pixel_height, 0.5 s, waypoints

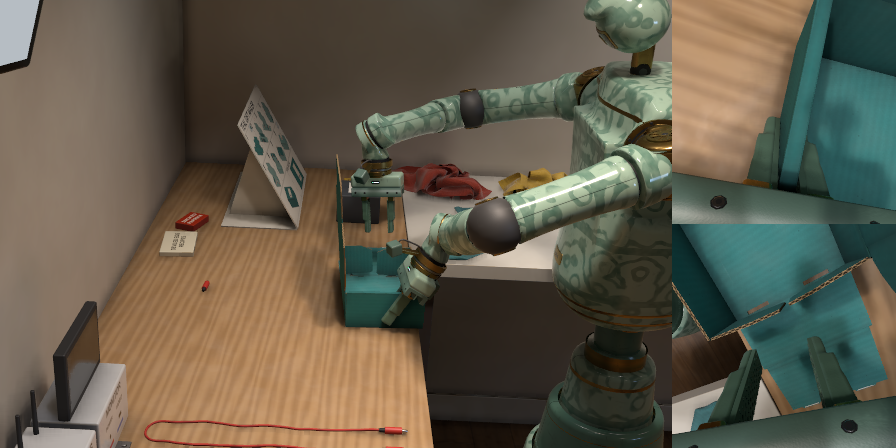R 129 767 1900, 9 99 -13, -97 12 21, 40. L 140 848 1627, -52 85 -3, -6 0 100, 9. Base. Camera 874, 2 37 93, 100 -4 0

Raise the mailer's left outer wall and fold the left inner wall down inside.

R372216115488537502487 L387317023499499502491 B500500500
